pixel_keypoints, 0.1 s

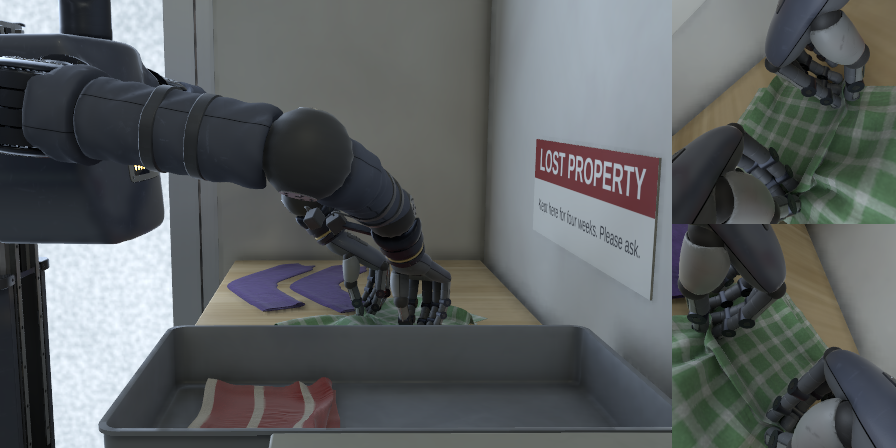R 119 160 1186, 0 99 15, 54 -13 83, 2, tips 15 31 124, 21 48 125, 4 48 125, -12 48 122, -28 48 110. L 50 145 1280, 0 99 15, -100 0 -2, 0, tips 15 -39 125, 21 -55 126, 4 -52 126, -12 -47 122, -27 -49 110. Base. Camera 355, 0 -99 -15

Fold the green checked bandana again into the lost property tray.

R576543500573657502578653499t504530488i498485493m500494496r500499500l500500500 L530527502523630502534630502t503471486i498517493m501509496r500500500l500500500 B500500500
